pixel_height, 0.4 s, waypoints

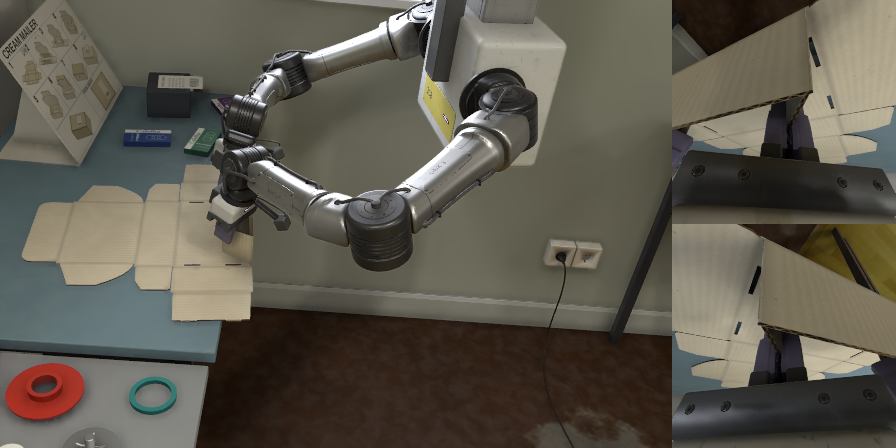R -147 909 1413, -20 97 -17, 68 0 -74, 2. L -132 907 1257, -23 97 12, -49 0 -87, 2. Base. Camera 965, 5 57 82, 100 -10 0

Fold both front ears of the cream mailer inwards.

R225187057500531500501 L222237057500471500501 B500500500
